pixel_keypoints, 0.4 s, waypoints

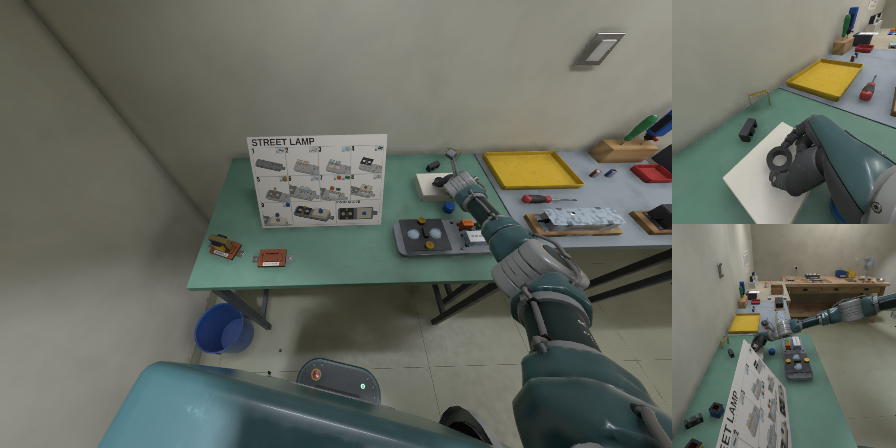R 400 -162 852, -26 -5 97, 92 -33 23, 23, tips 15 21 124, 15 71 126, 7 46 63, -10 42 56, -22 42 51. Base. Camera 1513, 0 -57 -82

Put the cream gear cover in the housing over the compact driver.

R646420403613431419619428415t501513497i501488498m500500500r500500500l500500500 B500500500
